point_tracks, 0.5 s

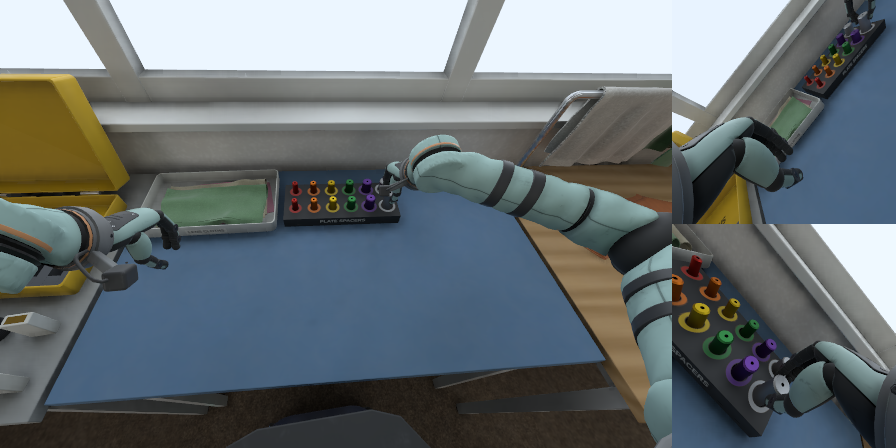R 127 -71 596, -4 57 82, -14 -82 56, 20, tips 12 21 105, 17 54 106, 4 53 106. L -260 45 388, -3 61 79, -4 79 -61, 20, tips 13 -23 105, 18 -55 105, 3 -56 105. Base. Head -8 38. Camera 492, 4 -61 -79
0: (401.8, 152.5, 0.498)
1: (390.8, 199.5, 0.585)
2: (386.5, 186.9, 0.607)
3: (0.012, 0.021, 0.105)
4: (0.017, 0.054, 0.106)
5: (0.004, 0.053, 0.106)
10: (114.2, 198.8, 0.293)
11: (159.7, 263.9, 0.376)
12: (171.5, 241.3, 0.400)
13: (0.013, -0.023, 0.105)
14: (0.018, -0.055, 0.105)
15: (0.003, -0.056, 0.105)
base: (0.000, 0.000, 0.000)
head: (-0.141, 0.663)

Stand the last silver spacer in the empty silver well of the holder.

0: (400.3, 158.4, 0.508)
1: (388.9, 201.3, 0.600)
2: (386.3, 193.4, 0.614)
3: (0.013, 0.033, 0.102)
4: (0.017, 0.046, 0.104)
5: (0.004, 0.049, 0.104)
10: (114.2, 198.8, 0.293)
11: (159.6, 263.9, 0.376)
12: (171.4, 241.2, 0.400)
13: (0.013, -0.022, 0.104)
15: (0.004, -0.056, 0.105)
head: (-0.143, 0.664)
